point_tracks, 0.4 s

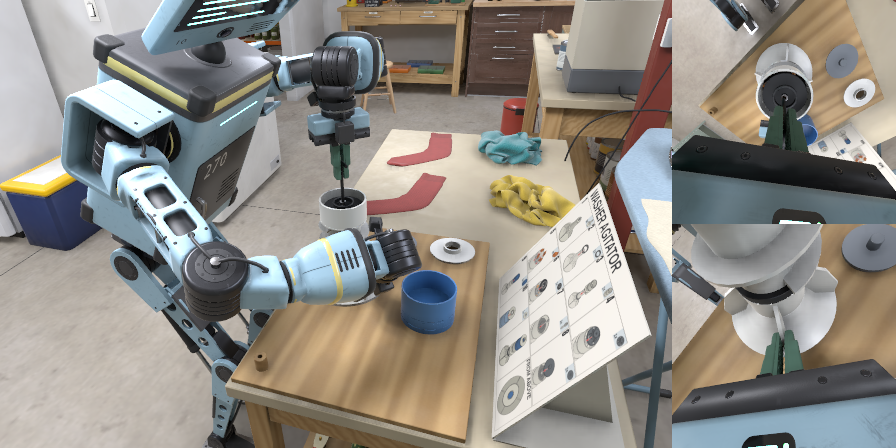R 55 124 1002, -25 34 91, 90 -26 35, 5. L 10 -105 947, 5 86 51, 94 -21 25, 6. Camera 1443, -5 -86 -51
0: (379.6, 266.4, 0.894)
1: (355.7, 282.5, 0.998)
2: (365.9, 279.1, 1.007)
10: (337.0, 113.4, 0.886)
11: (346.0, 170.1, 0.950)
12: (334.2, 172.4, 0.944)

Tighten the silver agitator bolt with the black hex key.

0: (379.7, 266.4, 0.894)
1: (356.5, 282.2, 0.999)
2: (364.7, 279.4, 1.006)
10: (336.4, 110.8, 0.883)
11: (344.3, 168.6, 0.944)
12: (334.4, 169.3, 0.944)
